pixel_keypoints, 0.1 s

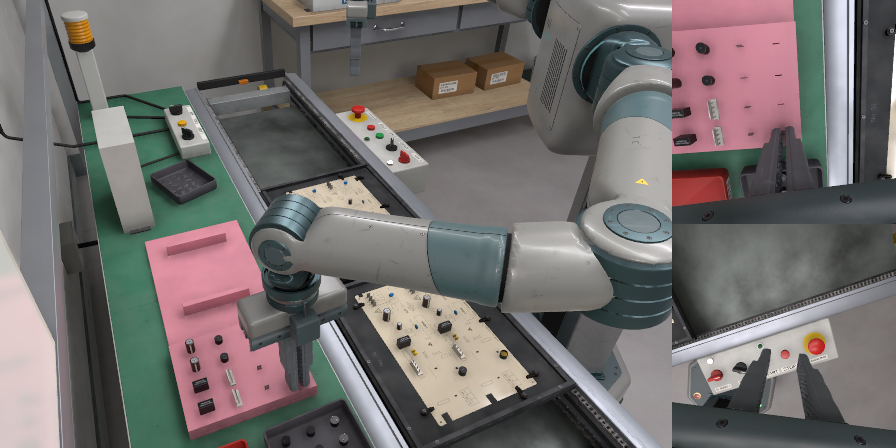R 47 -393 1331, -1 79 62, 4 -62 79, 36. L -54 215 744, -1 79 62, 89 -28 37, 6. Base. Camera 662, 1 -79 -62

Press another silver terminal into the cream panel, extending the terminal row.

R519192500518271500518259500 L457631490467714490453723493 B500500500
